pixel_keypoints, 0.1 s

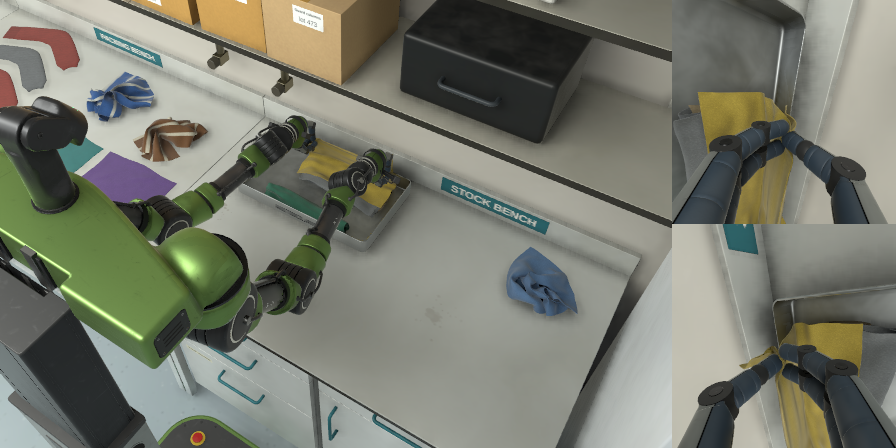R 138 -144 1839, 34 8 94, -45 89 9, 0, tips 0 -10 146, 12 4 146, -12 4 147. L -72 -245 1925, 34 8 94, 36 -93 -6, 0, tips 0 6 145, 12 -4 146, -12 -6 147. Base. Camera 1437, -1 -64 -77

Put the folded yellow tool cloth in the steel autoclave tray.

R533418501548423500543436501t500523488i500485492m500481490 L456369500473377500470386500t500480489i500515492m500518491 B500500500
